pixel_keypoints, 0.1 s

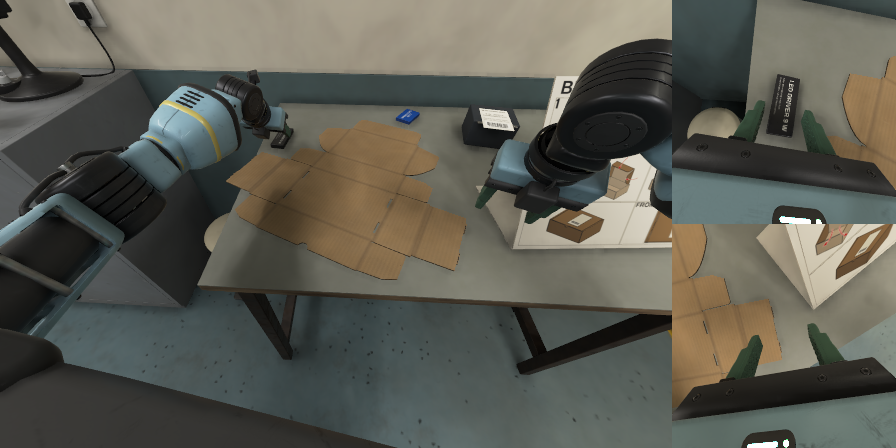R 277 -26 405, 16 37 91, 89 34 -30, 64. L -169 -266 716, 13 -4 99, 98 16 -13, 52. Base. Head 11 49. Camera 1213, 0 -65 -76

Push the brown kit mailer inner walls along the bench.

R663400627622451583647462615 L422330465449368470438365467 B500500500
